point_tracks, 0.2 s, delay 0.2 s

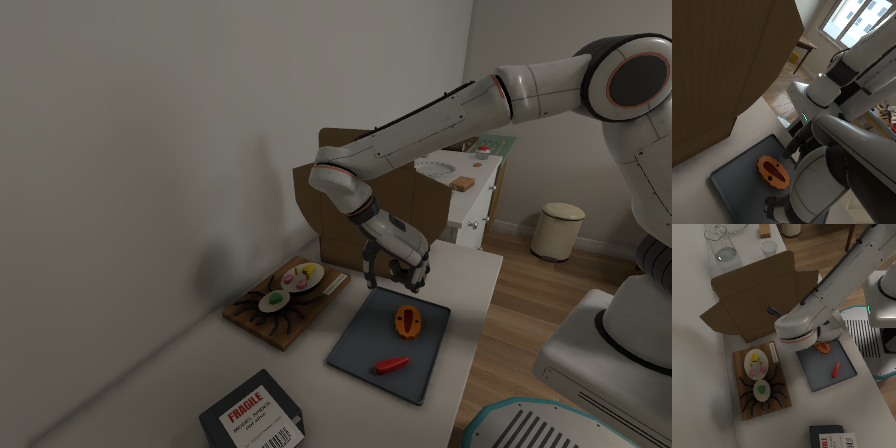R 128 132 686, -3 87 50, 99 8 -9, 46, tips 21 20 177, 21 113 178, 9 61 106, -14 57 94, -30 56 84. Camera 549, -3 -89 -46
0: (399.9, 236.8, 0.626)
1: (377.8, 280.9, 0.689)
2: (407.9, 283.9, 0.683)
3: (0.021, 0.020, 0.177)
4: (0.021, 0.113, 0.178)
5: (0.009, 0.061, 0.106)
6: (-0.014, 0.057, 0.094)
7: (-0.030, 0.056, 0.084)

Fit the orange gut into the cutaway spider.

0: (407.1, 254.8, 0.634)
1: (387.8, 297.5, 0.698)
2: (418.1, 302.2, 0.682)
4: (0.021, 0.114, 0.178)
5: (0.009, 0.062, 0.105)
7: (-0.030, 0.056, 0.085)
